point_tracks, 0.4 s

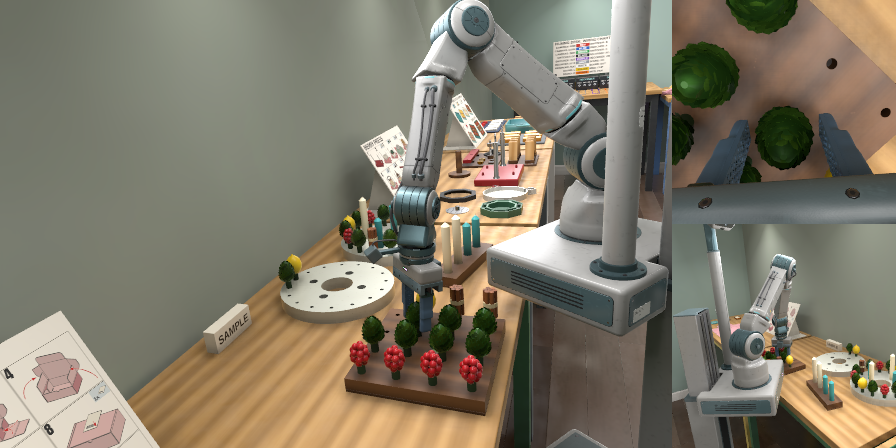R 156 182 976, 5 96 28, -34 -25 91, 56. Base. Camera 559, -12 -94 -31
0: (415.6, 258.7, 0.943)
1: (425.8, 325.4, 0.942)
2: (406.6, 309.1, 1.011)
base: (0.000, 0.000, 0.000)

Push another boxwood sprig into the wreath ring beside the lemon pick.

0: (415.6, 258.9, 0.943)
1: (422.2, 322.5, 0.954)
2: (409.9, 311.8, 0.999)
